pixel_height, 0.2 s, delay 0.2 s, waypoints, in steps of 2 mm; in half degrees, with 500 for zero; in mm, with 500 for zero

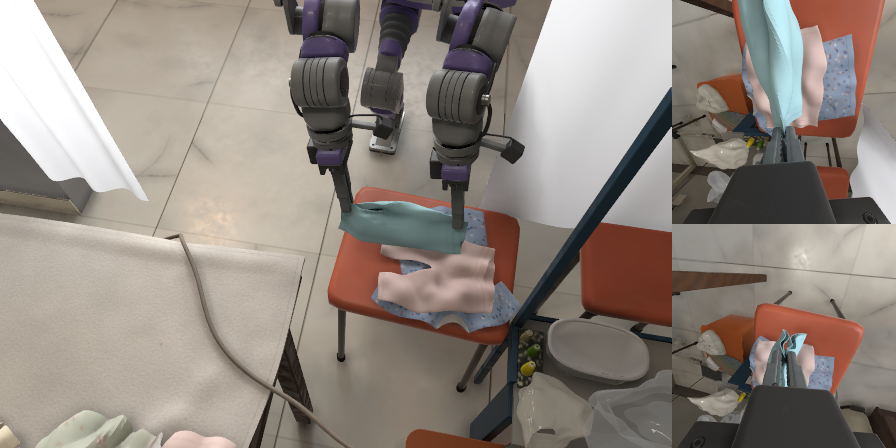R -4 803 521, 14 96 -23, 19 20 96, 7. L 183 803 483, 13 96 -26, 24 22 95, 5. Camera 1391, -2 86 51, 100 3 0

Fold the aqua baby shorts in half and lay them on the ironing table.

R315176339478502513499 L436192338477507516496
